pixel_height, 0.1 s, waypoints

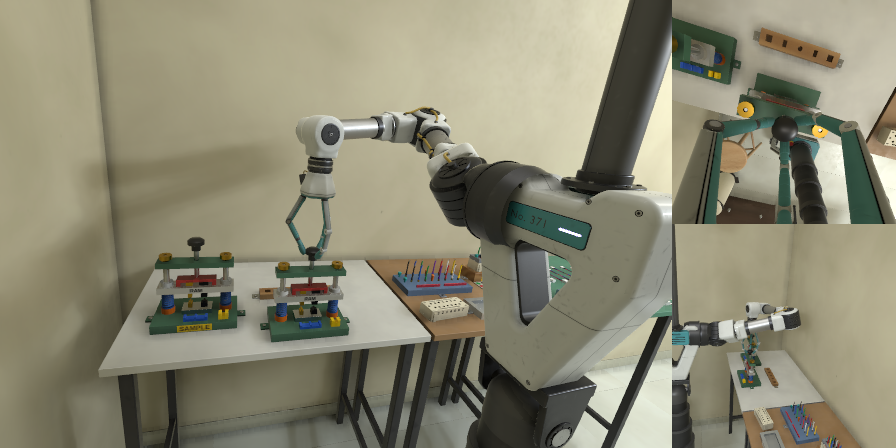R -29 303 764, 0 100 0, 100 0 4, 32, tips 0 -21 197, 20 12 198, -19 12 198. Base. Camera 515, 3 28 96, 100 -10 0

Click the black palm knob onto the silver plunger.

R312251210500501500510t500537485i452472474m548471474 B500500500
